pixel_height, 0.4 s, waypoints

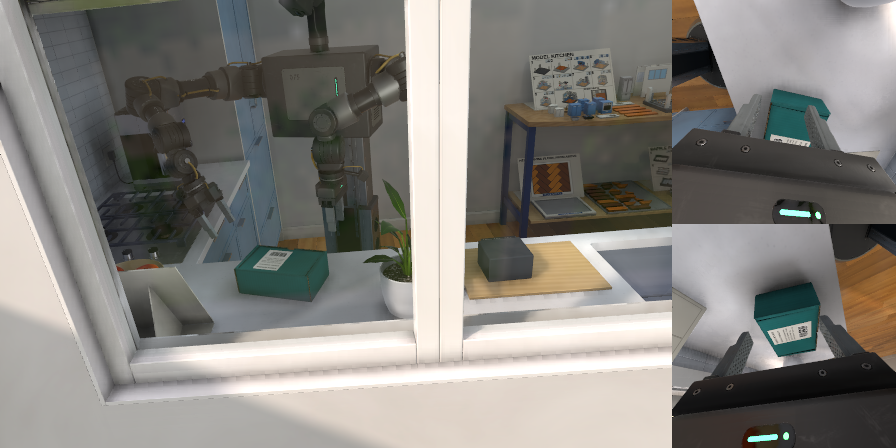R -389 597 1292, 40 91 -13, 31 0 95, 91. L -53 587 1236, 0 100 0, -32 0 -95, 60. Base. Camera 779, -4 43 90, 100 9 0

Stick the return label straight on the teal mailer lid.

done
